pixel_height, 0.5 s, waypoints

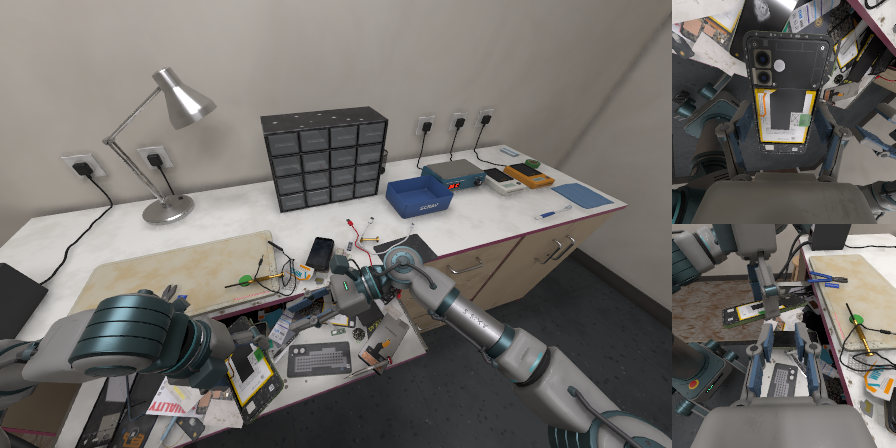R -73 416 195, -91 34 -26, -28 -2 96, 28. L -166 457 129, 26 95 14, 71 -29 64, 76. Base. Camera 654, 0 68 74, 100 0 0

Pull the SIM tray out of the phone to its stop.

R276320223496505505500 L232368199507554504490 B500500500
